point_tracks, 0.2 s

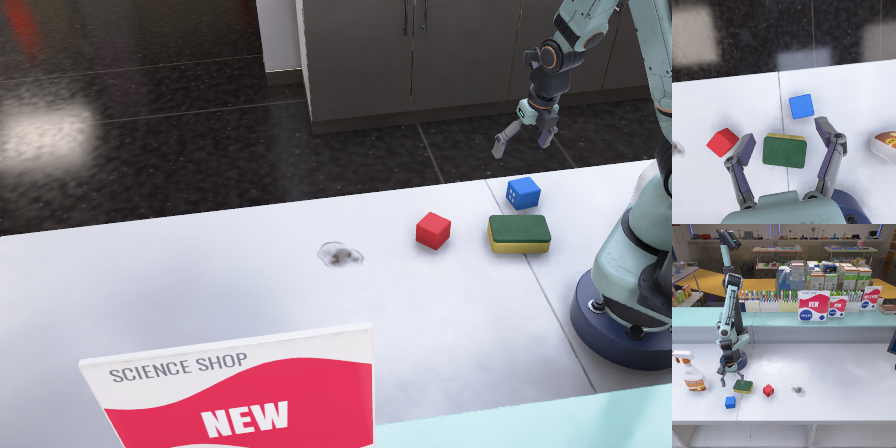R 309 -129 1003, -3 55 84, 96 -23 18, 74. Camera 721, -5 -75 -66
0: (542.9, 93.6, 0.903)
1: (494.5, 151.7, 0.995)
2: (545.1, 140.0, 1.012)

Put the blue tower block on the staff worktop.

0: (550.9, 107.9, 0.937)
1: (502.4, 161.0, 1.031)
2: (551.7, 150.2, 1.047)
